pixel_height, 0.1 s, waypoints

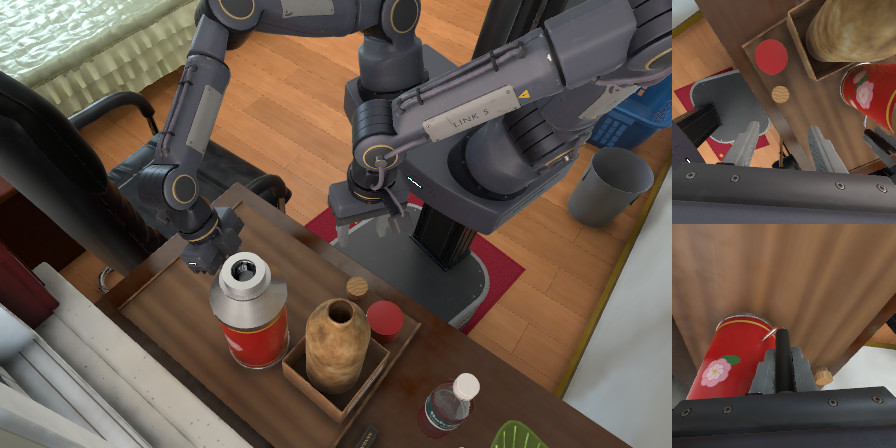R -135 778 421, 41 90 -15, 35 0 94, 17. L 74 653 433, 0 100 0, -95 0 -33, 57. Base. Camera 889, 4 82 57, 100 -5 0

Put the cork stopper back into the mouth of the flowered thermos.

R240272111500500500483 L362251182501486500500 B500500500
